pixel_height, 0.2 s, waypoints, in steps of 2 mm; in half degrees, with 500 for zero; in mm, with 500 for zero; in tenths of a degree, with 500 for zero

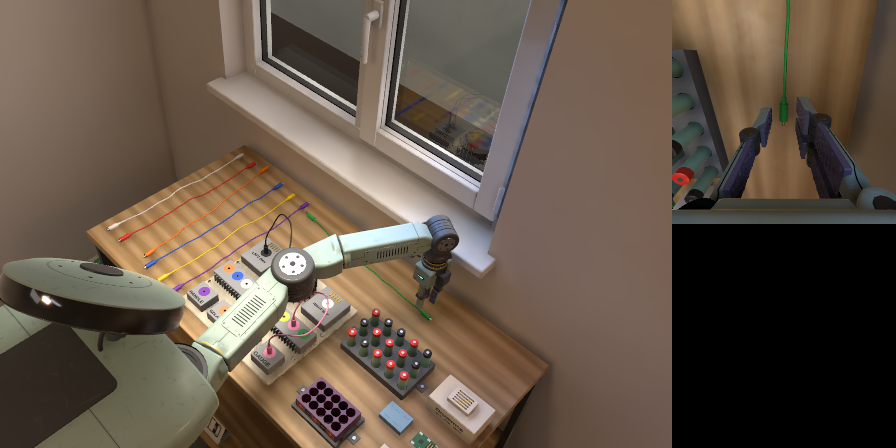R 291 1326 1033, -1 100 0, 73 1 68, 28. Base. Camera 2170, 3 71 70, 100 -4 0

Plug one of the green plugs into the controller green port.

R424302412500499499500 B500500500
